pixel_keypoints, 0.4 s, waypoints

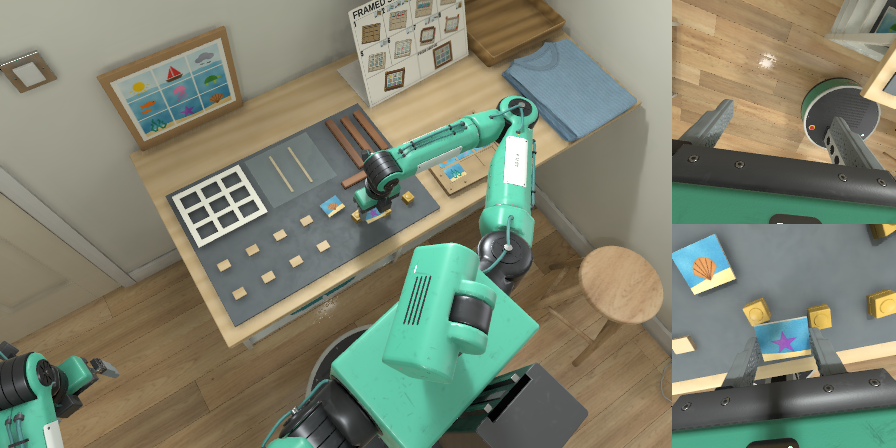R 101 -36 1252, -3 42 91, 87 -43 23, 56. L -467 316 854, -3 42 91, 74 -60 30, 110. Base. Camera 1188, 3 -42 -91

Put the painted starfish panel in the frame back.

R589408531570450530590435528 L214743500279716500216791500 B500500500
